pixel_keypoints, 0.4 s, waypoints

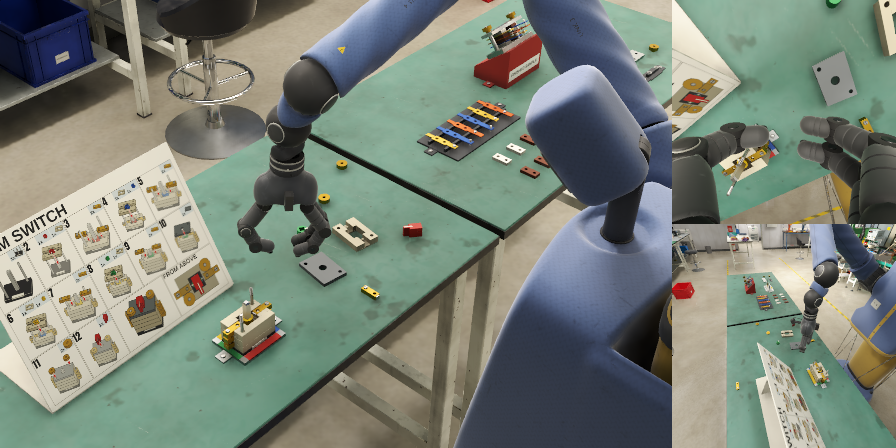R -96 47 1763, -7 80 59, 98 -4 17, 32, tips 0 -28 158, 15 26 160, -15 26 160. Base. Camera 1236, 0 -79 -62

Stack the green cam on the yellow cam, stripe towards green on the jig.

R455437517442505528462523511t500500500i500500500m500499500 B500500500
